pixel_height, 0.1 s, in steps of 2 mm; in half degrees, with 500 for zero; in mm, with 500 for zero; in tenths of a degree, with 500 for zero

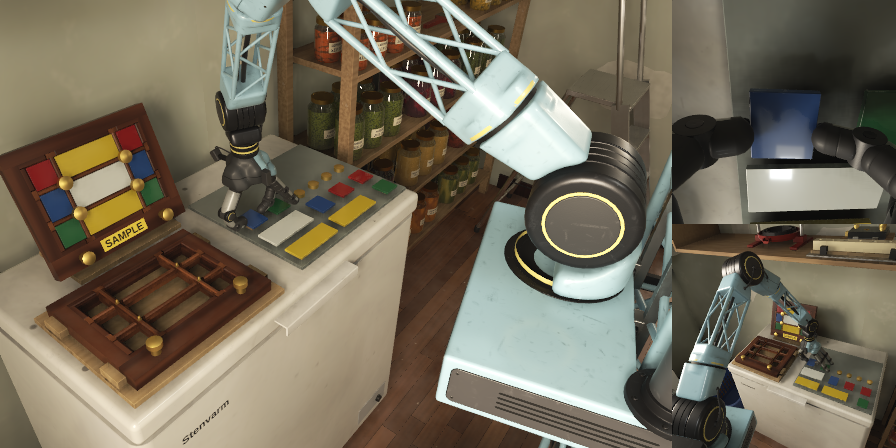R -162 765 1076, 4 100 5, 61 -6 79, 39, tips 0 -33 159, 30 113 166, 0 29 161, -30 111 168. Base. Camera 1649, 2 58 81, 100 -4 0

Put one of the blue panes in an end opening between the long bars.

R252213446500500500486t500508497i500492504m500487494r500504497
